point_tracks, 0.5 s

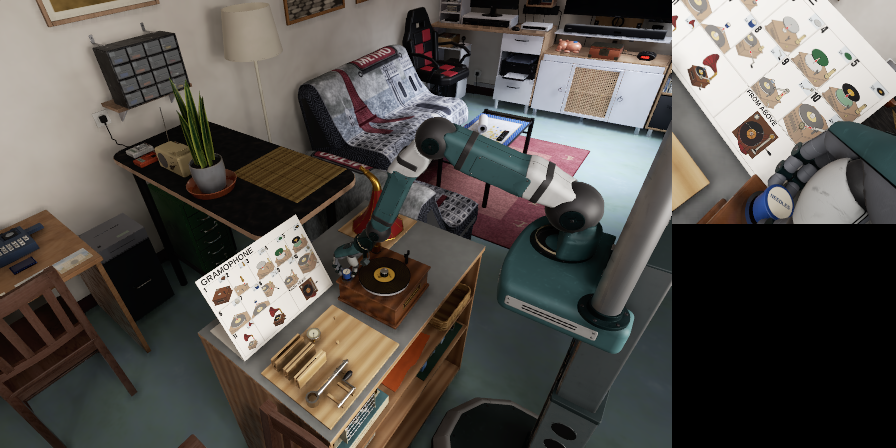R 35 164 1389, 7 79 60, -88 -23 41, 25, tips 14 25 124, 24 65 125, 6 65 125. Base. Camera 1107, -7 -79 -60
0: (343.3, 244.3, 1.317)
1: (351.4, 273.1, 1.380)
2: (339.5, 269.4, 1.399)
3: (0.014, 0.025, 0.124)
4: (0.024, 0.065, 0.125)
5: (0.006, 0.065, 0.125)
base: (0.000, 0.000, 0.000)

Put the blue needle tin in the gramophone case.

0: (343.5, 247.3, 1.324)
1: (349.5, 275.2, 1.390)
2: (341.7, 272.7, 1.402)
3: (0.015, 0.032, 0.122)
4: (0.023, 0.062, 0.124)
5: (0.006, 0.062, 0.124)
